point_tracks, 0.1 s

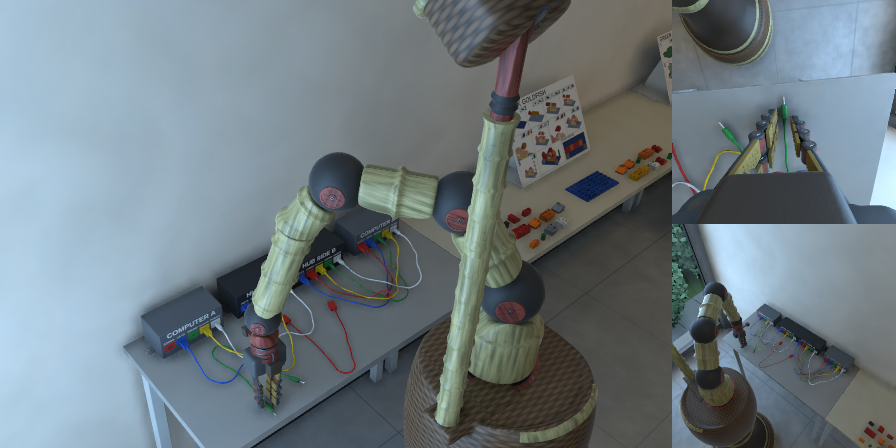R -169 424 1733, -3 79 61, -79 35 -50, 21. Base. Camera 1423, 3 -79 -61
0: (264.3, 363.5, 1.660)
1: (272.7, 392.5, 1.743)
2: (258.7, 400.4, 1.723)
base: (0.000, 0.000, 0.000)

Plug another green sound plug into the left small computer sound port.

0: (264.8, 366.1, 1.666)
1: (272.9, 394.9, 1.750)
2: (259.0, 402.7, 1.729)
